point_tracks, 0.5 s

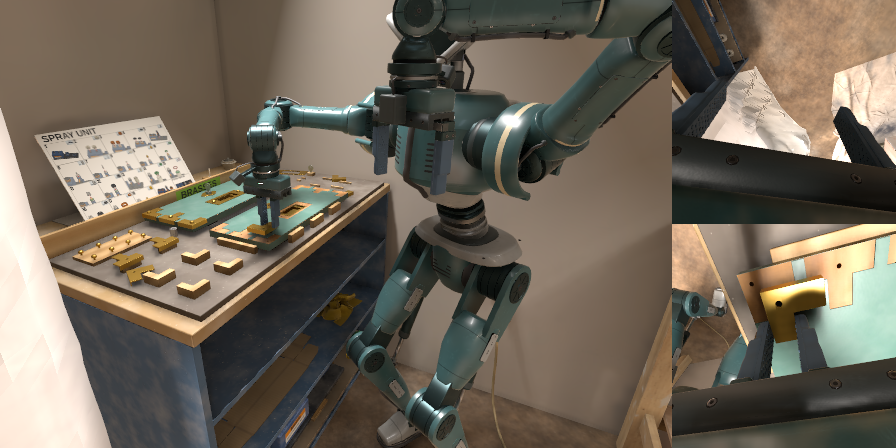R -167 -6 1003, 1 92 39, -89 -17 43, 24. L 103 -71 578, 1 92 39, 55 32 -77, 110. Base. Camera 461, -1 -92 -39
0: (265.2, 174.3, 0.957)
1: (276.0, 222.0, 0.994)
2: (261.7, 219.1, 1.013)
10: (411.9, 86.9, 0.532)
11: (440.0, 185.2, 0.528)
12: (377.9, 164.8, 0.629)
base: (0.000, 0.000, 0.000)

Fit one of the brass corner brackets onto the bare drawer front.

0: (269.5, 183.2, 0.935)
1: (278.7, 231.3, 0.975)
2: (267.4, 228.8, 0.989)
10: (412.0, 86.8, 0.532)
11: (440.1, 185.2, 0.528)
12: (377.9, 164.8, 0.628)
